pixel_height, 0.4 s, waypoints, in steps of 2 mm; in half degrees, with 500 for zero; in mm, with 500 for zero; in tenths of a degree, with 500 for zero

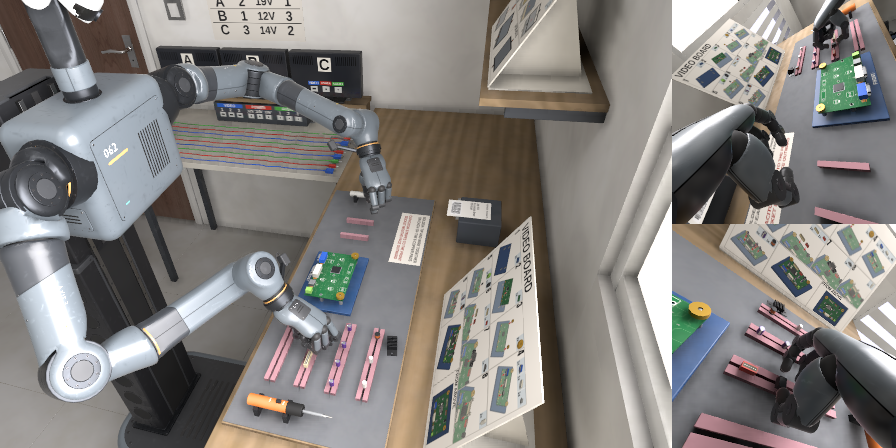R -99 830 651, 0 100 0, 90 0 -45, 11, tips 17 27 107, 26 66 109, 6 44 75, -13 40 67. L 51 740 1024, 0 100 0, -32 0 95, 16, tips 17 -23 108, 26 -69 109, 6 -44 75, -13 -40 66. Base. Camera 1653, -4 61 79, 100 6 0

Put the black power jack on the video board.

R314342412500500500492t500504500i499492500m500500500r500500499 L372206457500500500499t500499500i500500500m500500499r500500500 B500500500
